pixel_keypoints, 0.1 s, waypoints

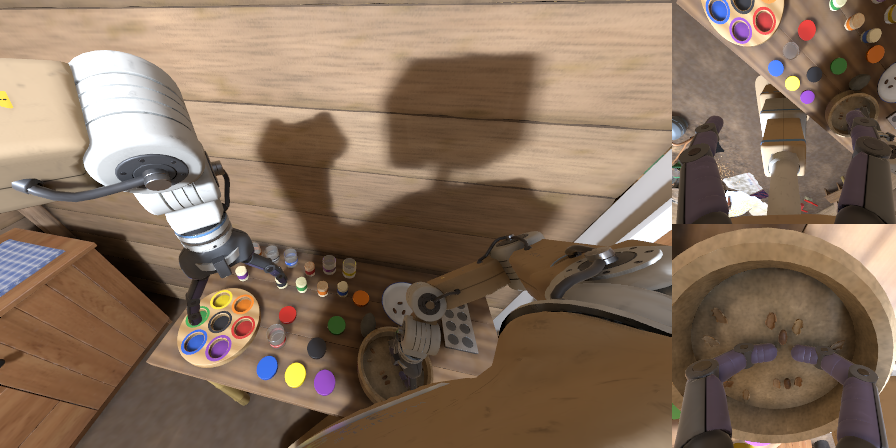R 174 405 623, 0 74 67, 30 64 -71, 13, tips 0 -15 130, 0 14 131. L -165 126 391, 0 74 67, 85 -35 39, 126, tips 0 75 146, 0 -74 147. Base. Head -32 42. Camera 746, 0 -74 -67

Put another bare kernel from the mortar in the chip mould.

R575689507563706501568720511t500500500i500500500 L381538500 B500499500 E502501
